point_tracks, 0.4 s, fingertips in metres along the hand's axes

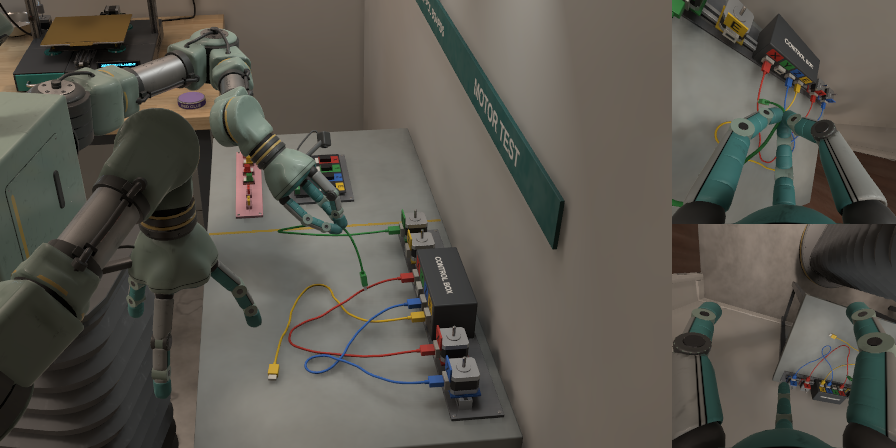R -172 126 938, 1 84 55, 13 -54 83, 142, tips 0 -82 147, 71 41 147, -71 41 147. L 2 -3 1391, 70 71 7, 57 -50 -65, 0, tips 0 5 148, 9 -4 149, -6 -3 149. Base. Camera 914, -1 -84 -55
0: (171.0, 247.3, 0.873)
1: (161.7, 384.4, 0.871)
2: (201.9, 290.3, 1.006)
3 thumb: (0.000, -0.082, 0.147)
4 index: (0.071, 0.041, 0.147)
5 middle: (-0.071, 0.041, 0.147)
10: (285.8, 170.2, 1.383)
11: (339.4, 218.2, 1.384)
12: (332.6, 224.2, 1.397)
13 thumb: (0.000, 0.005, 0.148)
14 index: (0.009, -0.004, 0.149)
15 middle: (-0.006, -0.003, 0.149)
base: (0.000, 0.000, 0.000)

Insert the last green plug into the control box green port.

0: (170.8, 247.4, 0.872)
1: (161.5, 384.4, 0.871)
2: (201.8, 290.2, 1.005)
10: (287.4, 159.9, 1.392)
11: (343.3, 203.2, 1.412)
12: (334.2, 210.8, 1.425)
13 thumb: (0.000, -0.007, 0.141)
14 index: (-0.008, 0.005, 0.139)
15 middle: (0.011, 0.007, 0.138)
